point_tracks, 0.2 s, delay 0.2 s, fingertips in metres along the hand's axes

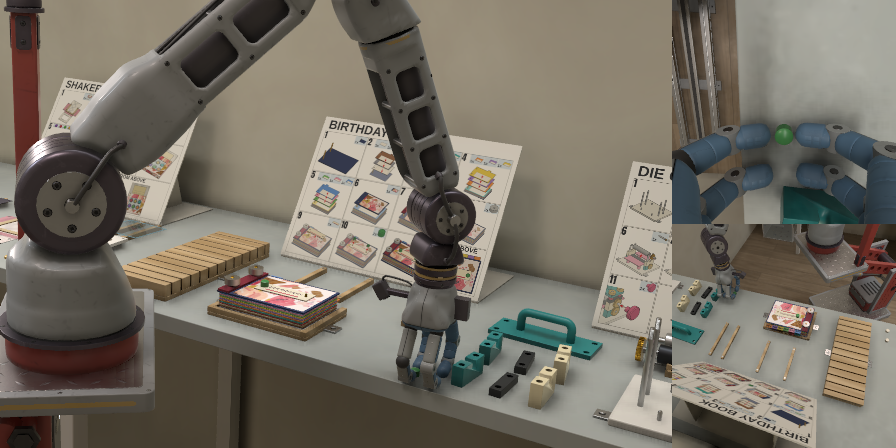R 129 224 1314, -5 96 27, 42 -23 88, 18, tips 19 -17 130, 18 17 130, -18 17 130, -18 -17 130. Base. Camera 557, 6 -96 -27
0: (431.9, 300.7, 1.281)
1: (420.6, 384.1, 1.297)
2: (429.4, 374.0, 1.331)
3 thumb: (0.019, -0.017, 0.130)
4 index: (0.018, 0.017, 0.130)
5 middle: (-0.018, 0.017, 0.130)
6 ring: (-0.018, -0.017, 0.130)
base: (0.000, 0.000, 0.000)

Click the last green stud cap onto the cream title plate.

0: (431.7, 302.2, 1.282)
1: (421.6, 384.2, 1.302)
2: (428.2, 376.7, 1.328)
3 thumb: (0.019, -0.012, 0.130)
4 index: (0.018, 0.012, 0.130)
5 middle: (-0.018, 0.012, 0.130)
6 ring: (-0.018, -0.013, 0.130)
